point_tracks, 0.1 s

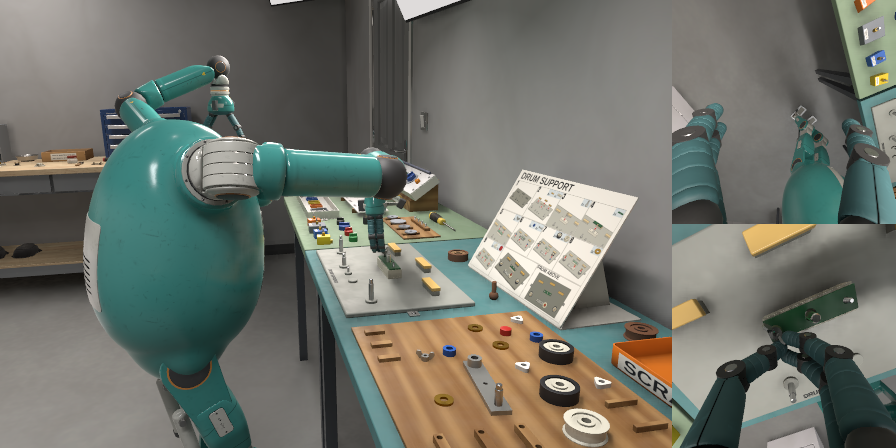R 116 63 1437, 9 98 17, -17 18 -97, 0, tips 0 -5 145, 12 6 146, -12 3 145. L -373 -273 1739, 1 97 26, 94 8 -33, 126, tips 0 75 145, 12 -74 147, -12 -74 147. Base. Camera 469, -2 -97 -24
0: (374.2, 202.5, 1.416)
1: (377.9, 245.1, 1.446)
2: (377.3, 246.8, 1.427)
3: (0.000, -0.005, 0.145)
4: (0.012, 0.006, 0.146)
5: (-0.012, 0.003, 0.145)
10: (219.7, 103.0, 1.709)
11: (241.6, 140.9, 1.716)
12: (203.0, 139.7, 1.763)
13: (0.000, 0.075, 0.145)
14: (0.012, -0.074, 0.147)
15: (-0.012, -0.074, 0.147)
base: (0.000, 0.000, 0.000)

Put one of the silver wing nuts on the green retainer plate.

0: (374.8, 202.9, 1.410)
1: (377.8, 245.1, 1.445)
2: (377.2, 247.1, 1.425)
3: (0.000, 0.002, 0.142)
4: (0.012, -0.002, 0.142)
5: (-0.012, 0.000, 0.143)
10: (219.7, 103.1, 1.709)
11: (241.6, 140.9, 1.716)
12: (203.1, 139.8, 1.764)
